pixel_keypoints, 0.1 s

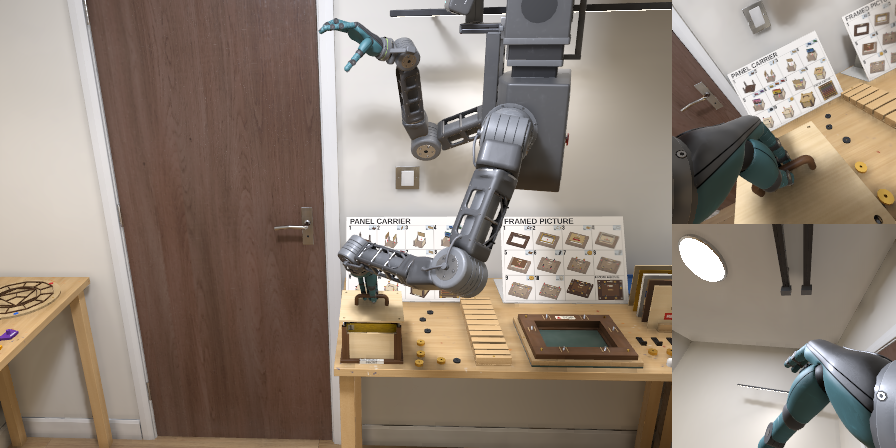R 4 -469 1586, -76 53 -38, -49 -85 -20, 96, tips 15 -12 123, 21 106 124, 4 106 125, -13 107 122. L 112 215 1763, 20 92 34, -6 36 -93, 3, tips 14 -36 125, 21 -55 127, 4 -53 125, -13 -52 122. Base. Camera 992, -3 -94 -35

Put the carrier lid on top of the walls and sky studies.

R533209500t500500500 L529554501537610503537607499t501494499i500505498m500501500r500501499
